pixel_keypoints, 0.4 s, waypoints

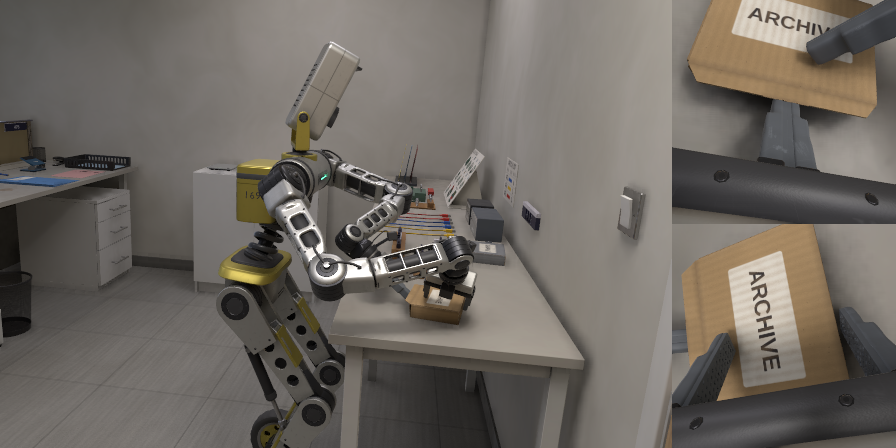R 277 188 1421, 4 59 80, 93 28 -25, 90. L 184 182 1475, 71 70 -9, -31 20 -93, 0. Base. Camera 1337, 5 -97 -23

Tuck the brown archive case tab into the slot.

R613576502585603502631624500 L537548497566601500568598500 B500500500
